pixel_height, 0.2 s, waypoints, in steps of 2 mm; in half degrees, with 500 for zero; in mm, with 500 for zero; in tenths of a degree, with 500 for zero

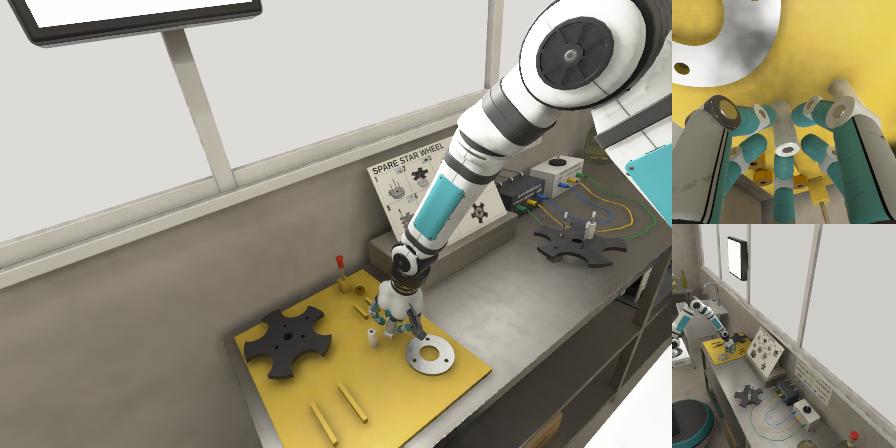R 38 617 592, -21 95 25, -72 -32 62, 32, tips 0 -24 147, 23 -8 146, 14 19 146, -14 19 147, -22 -7 147. Base. Camera 1489, -8 48 87, 99 16 0

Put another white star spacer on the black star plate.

R391321436500500500490t500506500i497501500m497496500r503497500l504501500 B500500500
